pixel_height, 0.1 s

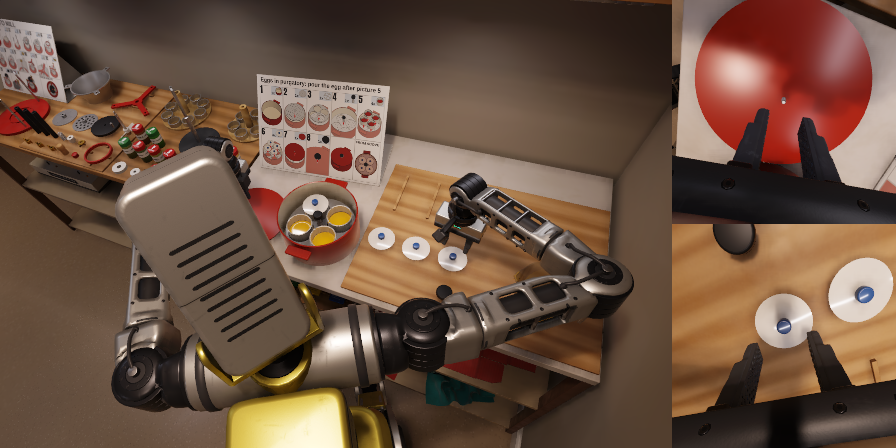R 203 872 537, 0 100 0, -84 0 55, 45. L -377 875 734, 0 100 0, 31 0 95, 30. Base. Camera 964, -9 81 58, 99 12 0

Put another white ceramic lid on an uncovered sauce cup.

R455245080500500500500 L242199089 B500500500
